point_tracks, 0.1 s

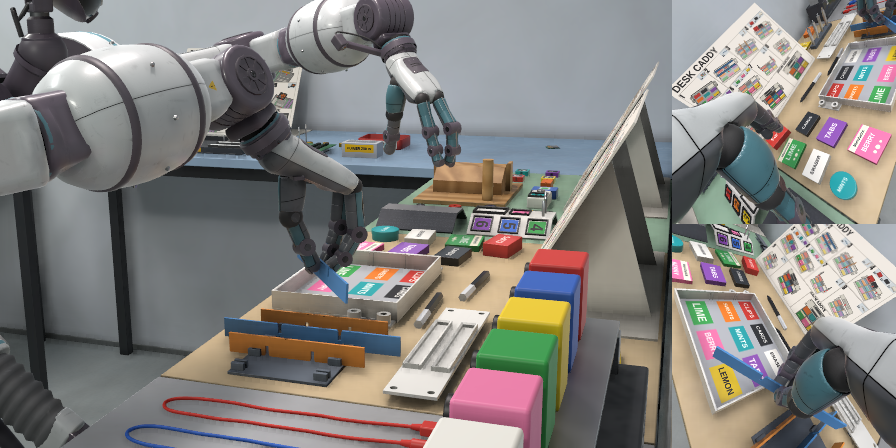R -19 44 1188, 2 98 21, 95 -8 29, 0, tips 22 48 152, 29 66 155, 6 66 155. L 137 -127 1599, 2 97 25, -57 -19 80, 119, tips 21 14 152, 30 -130 154, 6 -130 154. Base. Camera 406, -2 -97 -23
0: (318.1, 164.7, 1.163)
1: (312.4, 258.0, 1.185)
2: (327.3, 256.6, 1.191)
3: (0.022, 0.048, 0.152)
4: (0.029, 0.066, 0.155)
5: (0.006, 0.066, 0.155)
10: (414.4, 79.8, 1.569)
11: (389.5, 144.7, 1.654)
12: (440.6, 155.2, 1.543)
13: (0.021, 0.014, 0.152)
14: (0.030, -0.130, 0.154)
15: (0.006, -0.130, 0.154)
base: (0.000, 0.000, 0.000)

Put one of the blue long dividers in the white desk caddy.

0: (330.0, 154.9, 1.218)
1: (324.2, 243.9, 1.242)
2: (339.1, 243.5, 1.243)
3: (0.023, 0.059, 0.148)
4: (0.029, 0.058, 0.151)
5: (0.007, 0.061, 0.152)
10: (414.5, 79.6, 1.570)
11: (389.6, 144.6, 1.655)
12: (440.7, 154.9, 1.543)
